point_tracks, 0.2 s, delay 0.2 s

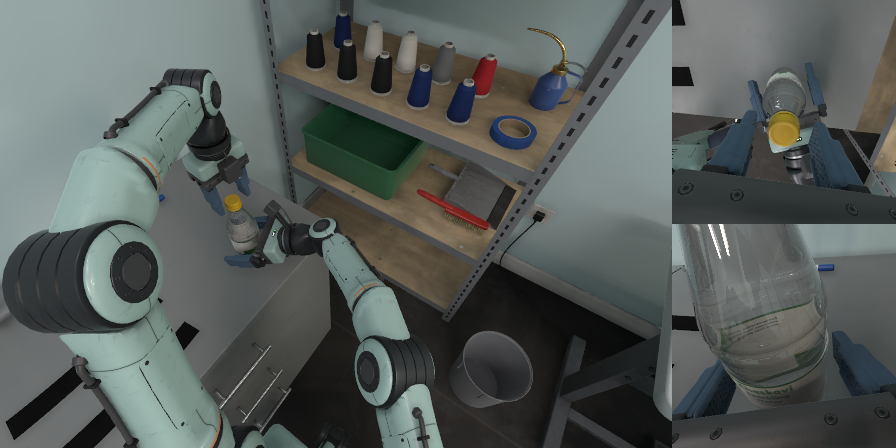R -223 42 795, -92 6 40, 20 -78 59, 94. L -206 -51 668, 0 61 80, 63 -62 47, 54. Camera 723, 0 -60 -80
0: (283.4, 238.7, 0.747)
1: (229.8, 261.7, 0.761)
2: (247.9, 221.8, 0.828)
10: (212.0, 149.1, 0.572)
11: (244.1, 186.1, 0.685)
12: (214.6, 208.2, 0.650)

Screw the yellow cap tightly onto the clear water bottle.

0: (304.2, 240.0, 0.733)
1: (249.2, 263.4, 0.747)
2: (266.0, 222.6, 0.814)
10: (202.9, 130.9, 0.528)
11: (238.9, 173.7, 0.641)
12: (206.9, 196.7, 0.606)
